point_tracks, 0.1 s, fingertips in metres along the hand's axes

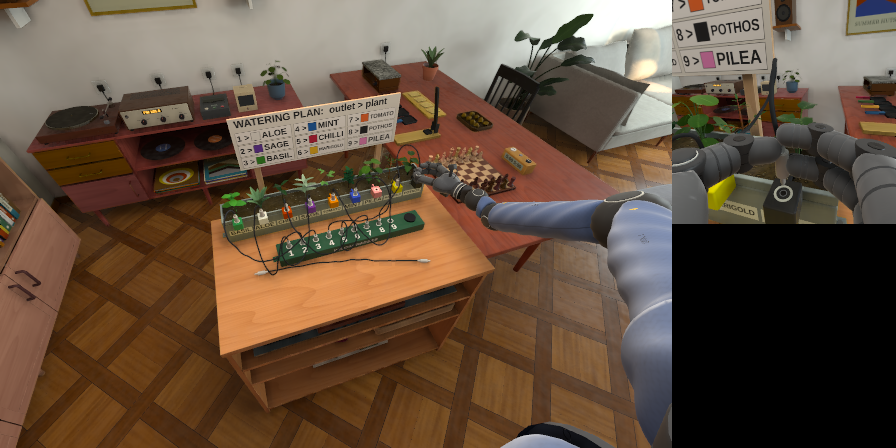R 334 -221 1220, -58 -52 63, 82 -34 47, 0, tips 0 -14 159, 15 3 159, -15 13 161. Base. Camera 920, 0 -68 -73
0: (442.5, 180.8, 1.145)
1: (416.8, 168.3, 1.215)
2: (420.3, 167.0, 1.224)
3 thumb: (0.000, -0.014, 0.159)
4 index: (0.015, 0.003, 0.159)
5 middle: (-0.015, 0.013, 0.161)
base: (0.000, 0.000, 0.000)

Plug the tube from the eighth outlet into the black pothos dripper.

0: (442.4, 181.4, 1.146)
1: (416.8, 168.9, 1.216)
2: (420.2, 167.6, 1.226)
3 thumb: (0.000, 0.001, 0.149)
4 index: (0.015, -0.007, 0.152)
5 middle: (-0.015, -0.001, 0.153)
